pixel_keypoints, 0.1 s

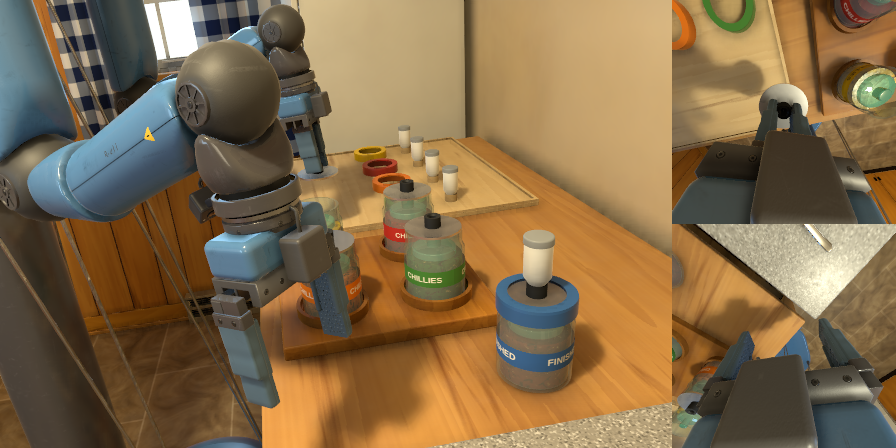R -30 111 475, 22 93 31, -57 38 -73, 94. L -34 -106 957, 23 91 35, -28 41 -87, 21. Base. Camera 410, -10 -91 -39

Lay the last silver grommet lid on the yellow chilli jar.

L459302447474415452482407442 B500500500
